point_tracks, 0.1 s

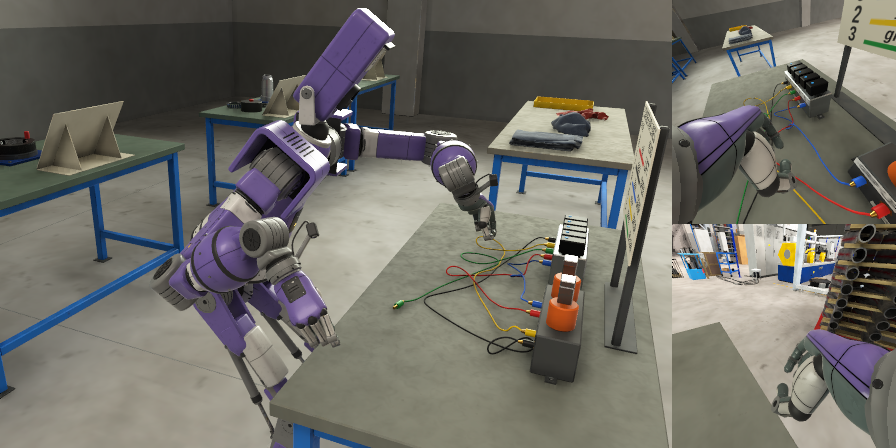R -3 205 1054, 46 78 41, 22 35 -91, 10, tips 18 29 106, 18 65 108, 6 43 74, -10 40 66. L 401 40 1518, 29 95 10, -42 22 -88, 10, tips 18 -29 106, 17 -65 108, 7 -43 74, -10 -40 66. Base. Camera 739, 3 -94 -35
0: (300.6, 288.1, 1.005)
1: (331.6, 333.3, 1.068)
2: (335.3, 342.2, 1.041)
3: (0.018, 0.029, 0.106)
4: (0.018, 0.065, 0.108)
5: (0.006, 0.043, 0.074)
6: (-0.010, 0.040, 0.066)
10: (478.9, 193.9, 1.506)
11: (490.1, 240.1, 1.504)
12: (492.3, 237.3, 1.531)
13: (0.018, -0.029, 0.106)
14: (0.017, -0.065, 0.108)
15: (0.007, -0.043, 0.074)
16: (-0.010, -0.040, 0.066)
base: (0.000, 0.000, 0.000)

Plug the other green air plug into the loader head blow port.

0: (300.7, 288.0, 1.005)
1: (331.7, 333.2, 1.068)
2: (335.4, 342.1, 1.041)
6: (-0.010, 0.040, 0.065)
10: (478.9, 194.0, 1.507)
11: (490.2, 240.2, 1.504)
12: (492.4, 237.3, 1.532)
14: (0.017, -0.066, 0.108)
base: (-0.011, -0.032, -0.023)
